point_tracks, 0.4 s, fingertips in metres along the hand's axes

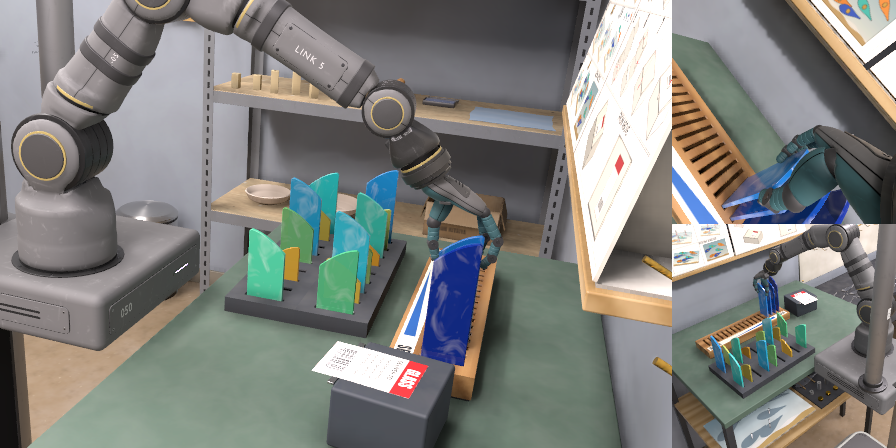R 160 41 942, -6 94 33, 99 10 -10, 42, tips 13 12 105, 17 59 104, 4 74 106. Base. Camera 498, 8 -94 -34
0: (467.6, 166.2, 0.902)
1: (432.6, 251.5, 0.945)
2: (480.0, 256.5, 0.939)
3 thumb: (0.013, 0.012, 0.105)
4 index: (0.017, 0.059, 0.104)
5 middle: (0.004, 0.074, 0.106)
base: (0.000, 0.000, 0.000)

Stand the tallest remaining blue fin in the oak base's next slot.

0: (466.4, 173.3, 0.906)
1: (437.3, 258.5, 0.948)
2: (473.1, 262.3, 0.943)
3 thumb: (0.013, 0.027, 0.103)
4 index: (0.017, 0.060, 0.104)
5 middle: (0.004, 0.060, 0.103)
